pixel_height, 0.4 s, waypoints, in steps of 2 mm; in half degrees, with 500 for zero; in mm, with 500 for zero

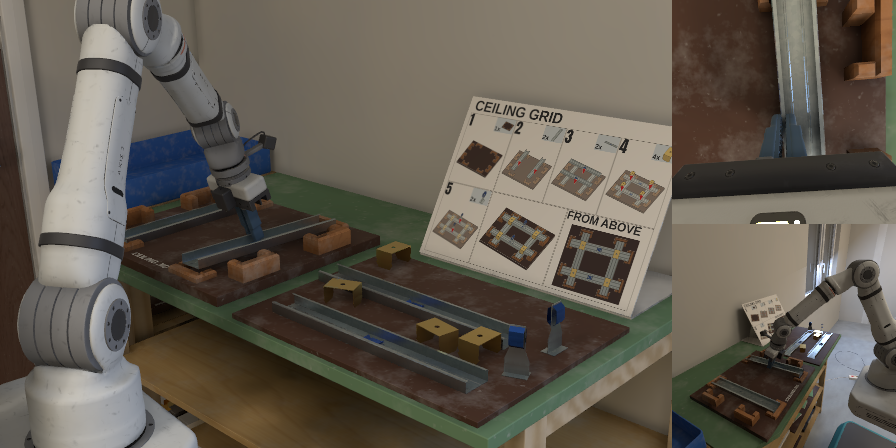R -166 574 1621, 23 95 21, 70 -1 -72, 4. Camera 1471, -1 33 94, 100 3 0

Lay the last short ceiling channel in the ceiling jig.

R254237444503500497517
